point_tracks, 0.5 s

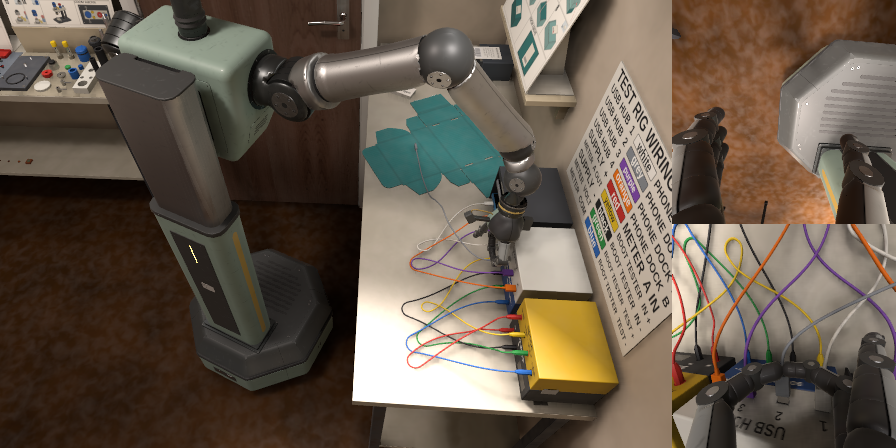R 381 86 1179, -8 79 61, 4 -61 79, 0, tips 0 -10 129, 23 91 139, 0 5 131, -23 88 140. L -492 0 1822, 2 62 79, 89 34 -29, 126, tips 0 76 145, 23 -74 147, 0 -74 147, -23 -74 147. Base. Camera 1891, -2 -62 -79
0: (505.8, 219.3, 1.106)
1: (492.2, 261.0, 1.171)
2: (490.5, 255.5, 1.187)
3: (0.000, -0.010, 0.129)
4: (0.023, 0.091, 0.139)
5: (0.000, 0.005, 0.131)
6: (-0.023, 0.088, 0.140)
10: (196.7, 202.2, 1.728)
11: (220.4, 229.7, 1.801)
12: (188.8, 216.4, 1.843)
13: (0.000, 0.076, 0.145)
14: (0.023, -0.074, 0.147)
15: (0.000, -0.074, 0.147)
16: (-0.023, -0.074, 0.147)
base: (0.000, 0.000, 0.000)

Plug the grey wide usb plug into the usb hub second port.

0: (506.5, 219.6, 1.096)
1: (496.0, 259.9, 1.167)
2: (494.1, 254.1, 1.182)
3: (0.000, -0.006, 0.126)
4: (0.023, 0.092, 0.138)
5: (0.000, -0.002, 0.126)
6: (-0.023, 0.084, 0.142)
10: (196.7, 202.2, 1.727)
11: (220.4, 229.7, 1.801)
12: (188.8, 216.4, 1.843)
